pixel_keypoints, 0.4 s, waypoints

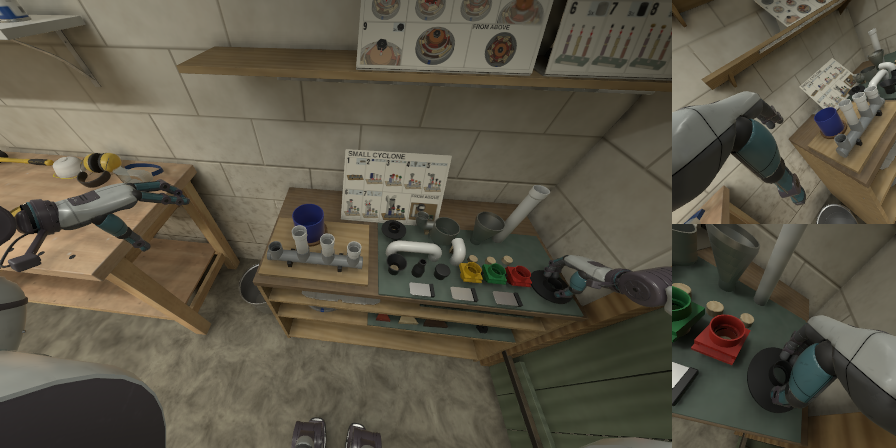R 745 200 759, 0 66 75, 23 -73 64, 53, tips 22 21 153, 30 94 155, 6 95 154. L -435 -6 561, 24 34 91, -54 83 -17, 119, tips 21 14 152, 30 -130 154, 6 -130 154. Base. Camera 754, 0 -66 -75

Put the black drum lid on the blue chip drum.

R747560502719596514714578491t501524496i500483497m500491499 L271463500 B500500500
